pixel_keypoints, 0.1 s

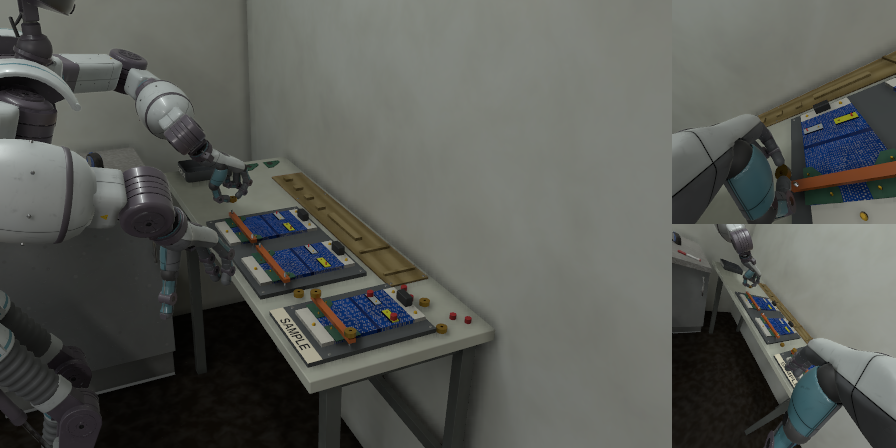R -255 120 1219, -2 90 43, 49 -36 79, 119, tips 21 -14 152, 30 130 154, 6 130 155. L -296 -69 1940, 1 89 46, -71 33 -62, 8, tips 24 -37 133, 26 -77 135, 9 -55 79. Base. Camera 824, 2 -91 -42

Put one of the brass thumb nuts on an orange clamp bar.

R354508500332624500382573500t500500500i500500500m500500500 L393413501393473502398469500t501493497i501507497m500500500 B500500500
